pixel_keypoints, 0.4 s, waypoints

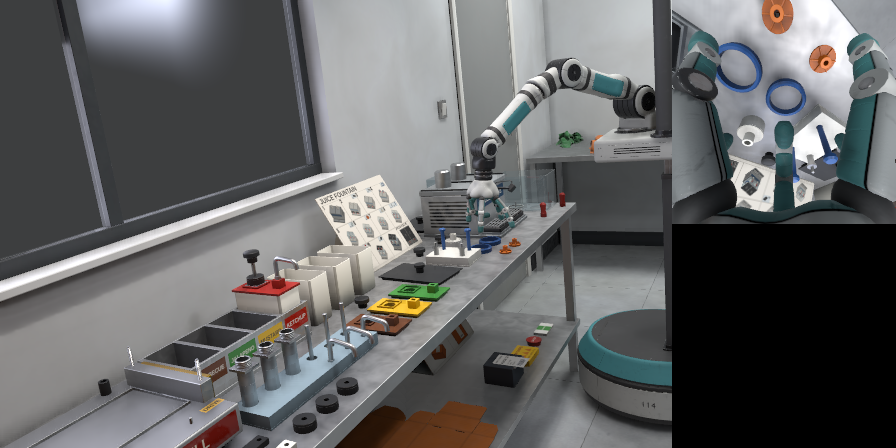R 494 -3 2125, 2 98 22, -79 15 -60, 121, tips 0 -105 139, 98 -32 140, 48 66 147, 11 -15 113, -77 -26 147. Base. Camera 616, -14 -97 -21

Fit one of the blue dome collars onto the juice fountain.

R645445500656493499631502502t500497498i510497493m493491501r495506511l511504501 B500500500
